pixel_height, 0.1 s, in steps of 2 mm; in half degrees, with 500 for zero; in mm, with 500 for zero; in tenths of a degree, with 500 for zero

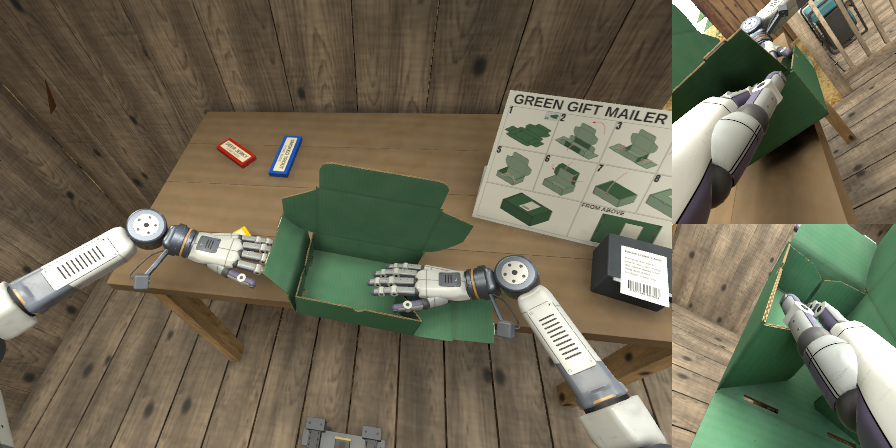R 87 723 307, -47 88 -5, -86 -45 23, 30, tips 58 103 74, 27 143 97, 5 153 102, -18 144 97, -40 122 86. L -250 655 362, 37 93 -6, -92 38 13, 26, tips 56 -104 74, 26 -140 101, 4 -150 106, -18 -145 97, -40 -123 85. Base. Camera 1533, -8 80 60, 100 10 0

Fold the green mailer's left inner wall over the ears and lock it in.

R408311398499500498501t497499504i500500500m500500500r500500501l501500500 L252278438500501501503t500500500i500497496m500495495l500500500 B500500500
